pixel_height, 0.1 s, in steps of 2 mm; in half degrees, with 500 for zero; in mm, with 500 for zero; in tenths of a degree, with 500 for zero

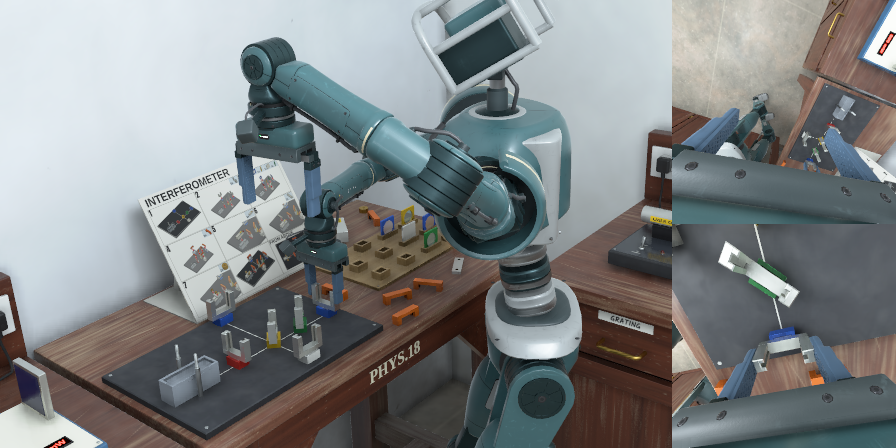R -83 909 1811, 0 100 0, -74 0 68, 65. L -115 495 1298, 0 100 -1, -82 0 57, 110. Base. Camera 1824, -2 38 92, 100 7 0

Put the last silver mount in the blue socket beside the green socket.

R324292458500500500513 B500500500
